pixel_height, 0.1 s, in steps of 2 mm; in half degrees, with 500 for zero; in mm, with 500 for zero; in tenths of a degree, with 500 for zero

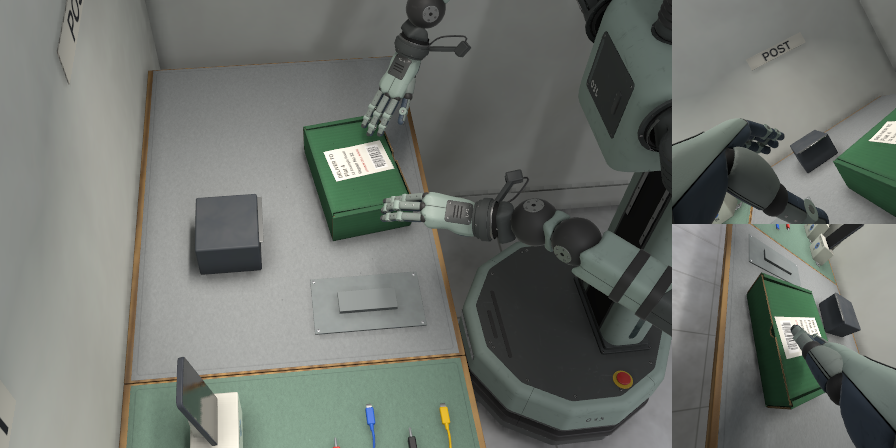R 135 1033 1083, 12 98 13, -63 18 -76, 24, tips 47 87 62, 22 120 81, 4 129 86, -14 122 82. L 130 969 774, -51 76 40, 84 54 5, 81, tips 13 10 103, 18 -89 104, 3 -90 105, -11 -90 102. Base. Camera 1935, 1 79 61, 100 -1 0

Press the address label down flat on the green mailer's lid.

R402120440500501500499t501500500i500500500m500500500r500500500 L412213483500500500500t500500500i500501500m500500500r500501500 B500500500
